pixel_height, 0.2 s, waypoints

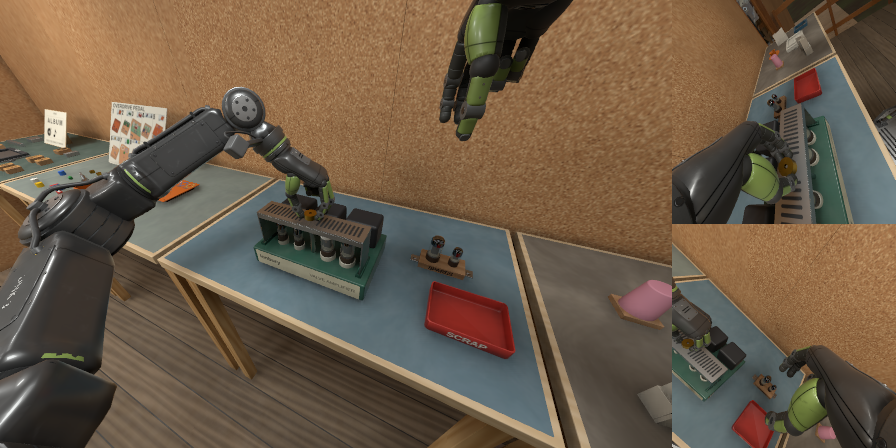R 145 58 286, 0 100 0, 24 0 97, 61, tips 15 9 124, 24 85 126, 6 85 125, -10 40 66, -21 39 60. L -55 272 404, -1 100 0, -100 -1 2, 21, tips 15 -27 124, 24 -63 125, 7 -64 125, -10 -40 64, -21 -39 58. Camera 446, 0 60 80, 100 0 0

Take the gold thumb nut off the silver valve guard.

R458117388500500500499t500500500i500500500m500500500r500500500l500500499 L309212175500422499485t501486496i499507498m499507498r500500495l501500497
